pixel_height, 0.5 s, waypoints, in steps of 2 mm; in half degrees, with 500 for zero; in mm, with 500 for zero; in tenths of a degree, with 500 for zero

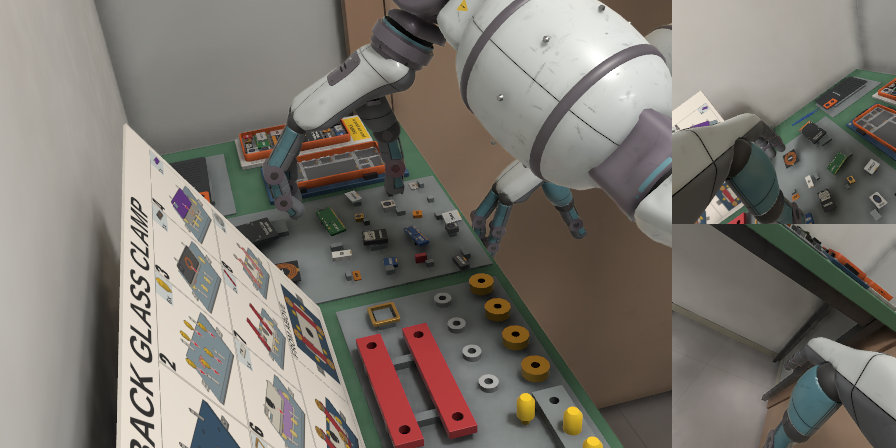R 227 730 1050, 9 100 2, -99 9 -4, 119, tips 21 -14 152, 30 130 154, 6 130 154. L -43 449 779, -1 100 0, 99 1 14, 94, tips 21 -1 154, 30 -115 155, 6 -115 155. Base. Camera 1407, -6 54 84, 99 11 0

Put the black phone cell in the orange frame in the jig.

R531237338500500500500t500500500i500500500m500500500 L260183470499478502524t500512499i500488500m500487500 B500500500
